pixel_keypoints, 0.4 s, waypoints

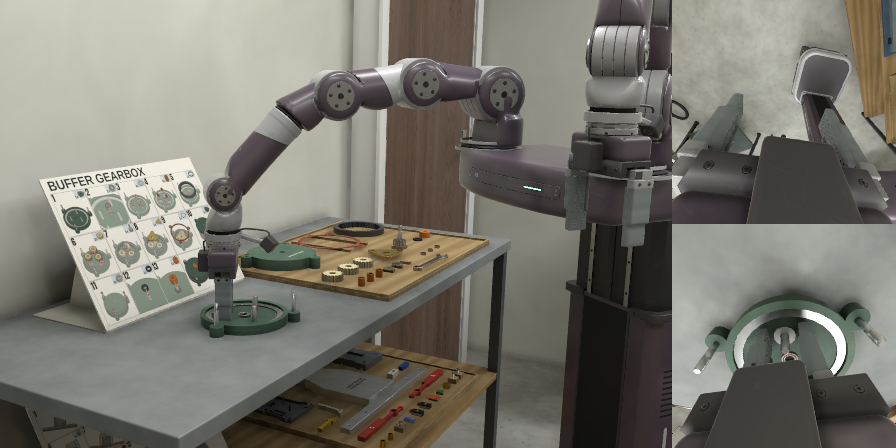R -209 161 1487, -1 98 20, -7 -20 98, 34. L 348 6 1031, -1 98 20, -41 -19 89, 94. Base. Camera 483, 1 -98 -20

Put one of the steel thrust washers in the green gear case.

R387526499387625501389613497 L771368500 B500500500
